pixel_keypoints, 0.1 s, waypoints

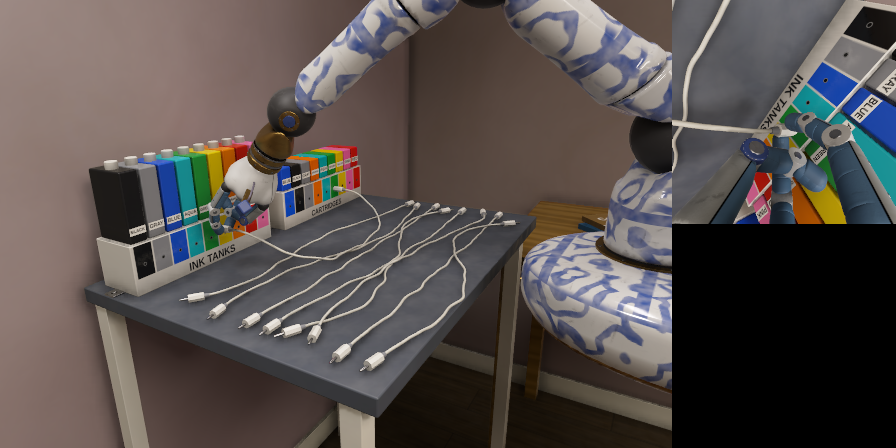R -194 4 875, -51 69 52, -72 -67 18, 19, tips 0 28 102, 12 3 148, -12 3 148. Base. Camera 352, -4 -95 -31

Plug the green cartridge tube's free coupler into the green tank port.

R417438512396518516387504514t500500498i489499495m512499495 B500500500
